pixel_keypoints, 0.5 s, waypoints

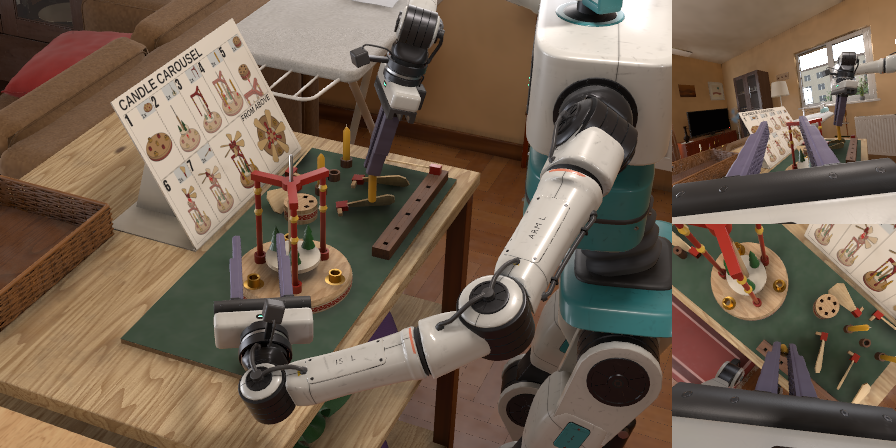R 64 -102 1929, -26 83 49, -14 -53 84, 13. L -110 32 1591, -9 -70 70, 100 -5 8, 50. Base. Camera 1109, 0 -85 -53

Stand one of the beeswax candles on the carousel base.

R531386445512488448510475446 L426627500447530500398533500
